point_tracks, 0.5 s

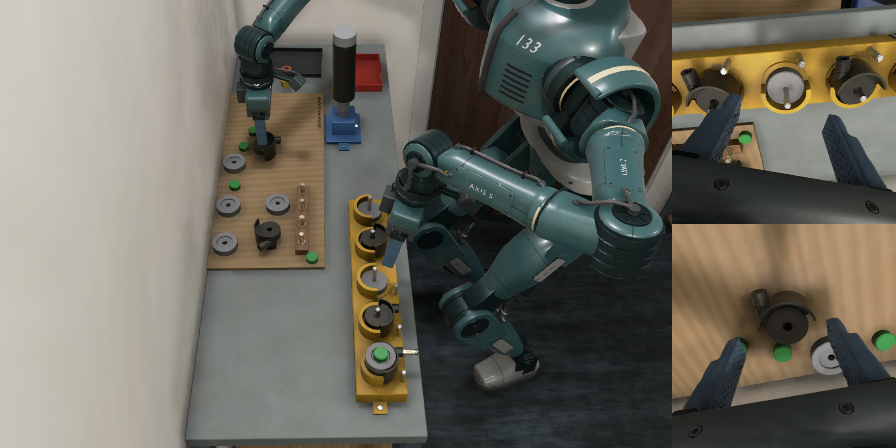R -158 -211 1462, 0 65 76, 2 76 -65, 71. L 101 35 1170, -19 68 71, -27 66 -70, 71. Base. Camera 1049, 0 -66 -75
0: (257.2, 80.8, 1.371)
1: (263.2, 112.1, 1.491)
2: (261.0, 140.0, 1.432)
10: (411.8, 194.1, 1.085)
11: (387.5, 261.5, 1.137)
12: (398.4, 225.9, 1.202)
base: (0.000, 0.000, 0.000)

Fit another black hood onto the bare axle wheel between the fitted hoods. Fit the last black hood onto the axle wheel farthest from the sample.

0: (257.3, 82.1, 1.373)
1: (263.2, 113.3, 1.493)
2: (261.0, 141.1, 1.434)
10: (326.0, 159.7, 1.114)
11: (294.4, 212.3, 1.191)
12: (343.8, 206.4, 1.214)
